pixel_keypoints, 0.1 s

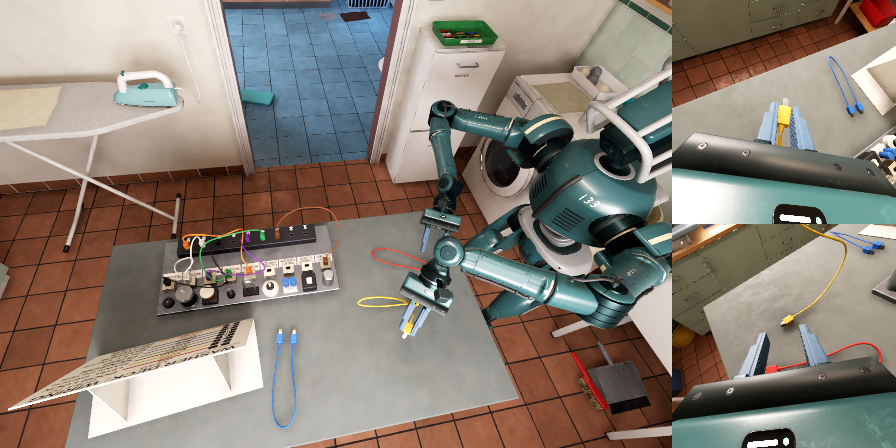R 294 81 982, -29 95 -8, -95 -28 14, 43. L 173 246 762, -38 90 23, -88 -43 22, 17. Base. Camera 968, 6 -57 -82

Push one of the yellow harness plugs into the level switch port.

R607479494607539494587531494 L610558438583620453591627458 B500500500
